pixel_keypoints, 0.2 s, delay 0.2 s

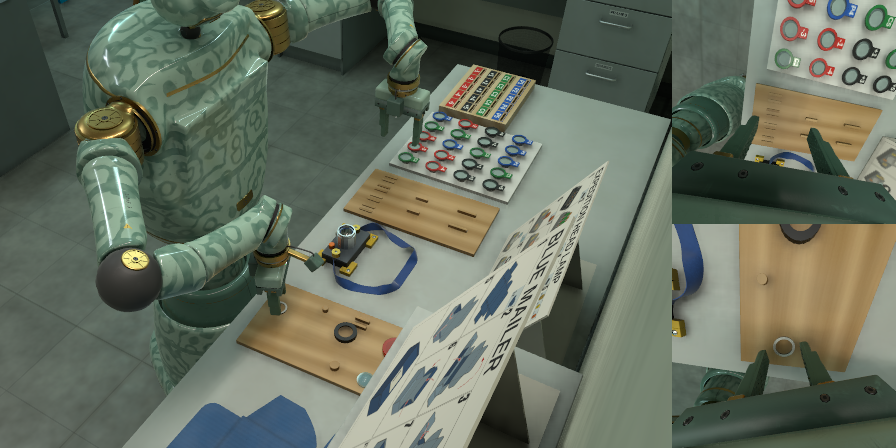R -114 147 1331, 2 73 68, -12 68 -72, 44. L 145 -202 1535, 1 73 68, 86 33 -38, 68. Base. Camera 1049, -2 -73 -68

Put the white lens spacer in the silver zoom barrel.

R437552505445597505439634505 L565298500 B500500500
